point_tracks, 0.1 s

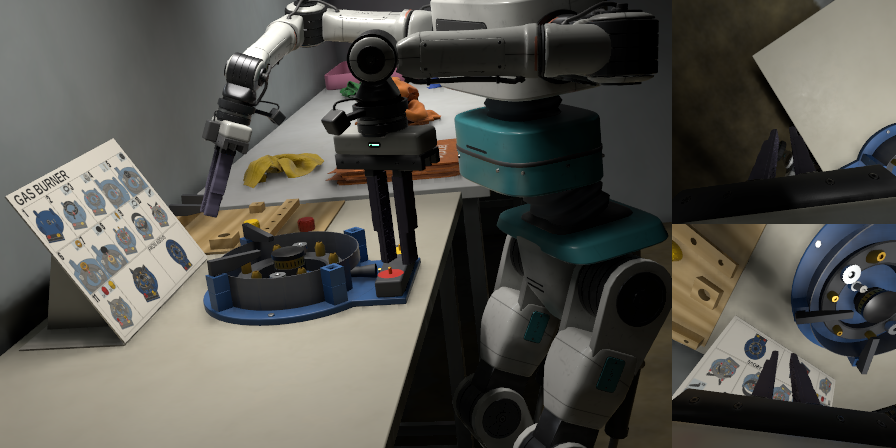R -233 -29 1846, -26 96 12, 33 21 -92, 21. L 82 38 1311, 14 95 27, -82 -5 57, 21. Base. Camera 587, -14 -95 -28
0: (225.3, 144.7, 1.831)
1: (206.5, 205.3, 1.865)
2: (211.3, 209.7, 1.827)
10: (386.5, 163.2, 1.278)
11: (384.7, 250.8, 1.323)
12: (411.2, 252.7, 1.300)
base: (0.000, 0.000, 0.000)

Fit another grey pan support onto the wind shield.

0: (219.9, 144.5, 1.881)
1: (202.7, 203.1, 1.919)
2: (205.6, 207.6, 1.880)
10: (386.3, 163.2, 1.279)
11: (384.6, 250.8, 1.323)
12: (411.0, 252.7, 1.300)
